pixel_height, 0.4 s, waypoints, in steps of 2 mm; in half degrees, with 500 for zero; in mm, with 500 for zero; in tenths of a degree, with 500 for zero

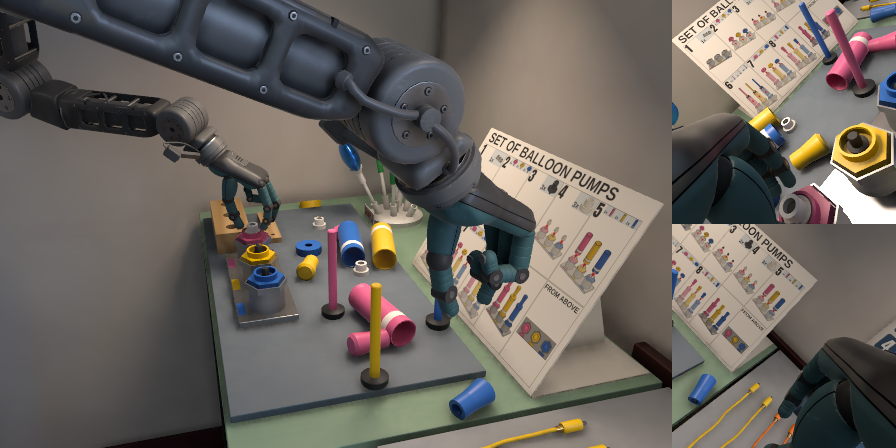R 119 271 472, -1 100 1, 85 0 52, 14, tips 15 26 124, 15 68 125, 7 43 74, -10 40 66. L -163 420 1023, 7 100 0, -99 7 10, 32, tips 15 -23 124, 23 -70 126, 6 -70 125, -10 -40 63. Base. Camera 1285, 0 38 92, 100 1 0

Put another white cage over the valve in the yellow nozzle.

R469296507500500500501t500500500i500500500r500500499 L271213442500500500499t500500500i500501500m501500499r500500503 B500500500
